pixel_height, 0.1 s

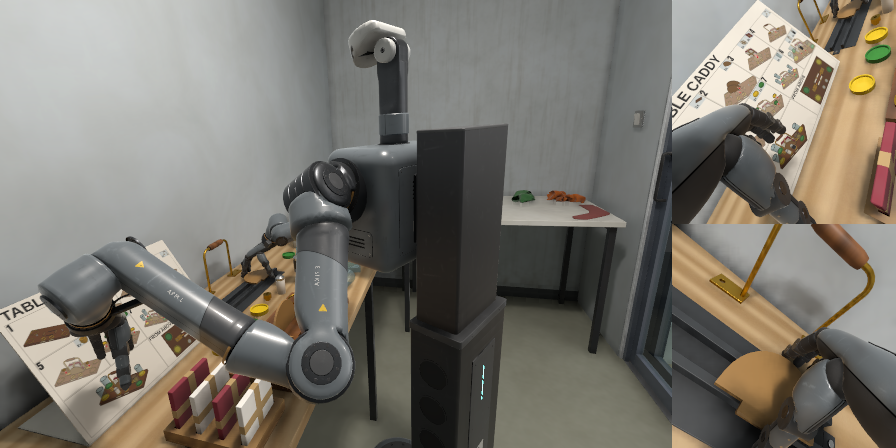R -335 519 1199, 0 100 0, -96 0 29, 96, tips 17 -13 122, 29 106 123, 6 107 125, -18 107 121. L -415 386 525, 1 100 0, 56 0 -83, 96, tips 17 13 122, 29 -106 123, 6 -107 125, -18 -107 121. Base. Camera 545, -2 27 96, 100 6 0

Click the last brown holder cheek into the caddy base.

R257274024500500500500t500500500i501500500m500500500r500500500 L122362159t500501500i500500500m500500500r500500500 B500500500
